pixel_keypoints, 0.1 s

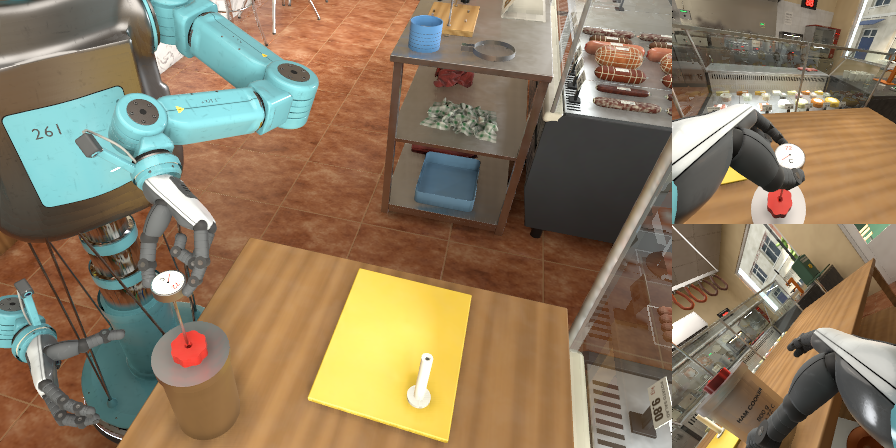R -349 225 764, 100 2 4, 2 66 -75, 96, tips 15 -21 118, 21 114 119, 4 115 120. L -210 73 635, -19 98 -8, -97 -17 18, 24, tips 15 -19 124, 14 -72 125, 6 -45 63. Base. Camera 799, 1 -75 -67

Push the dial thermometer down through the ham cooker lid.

R191718500t501500500i500500500m500500500 L357458513327591511347598516t501486497i502514497m500500500
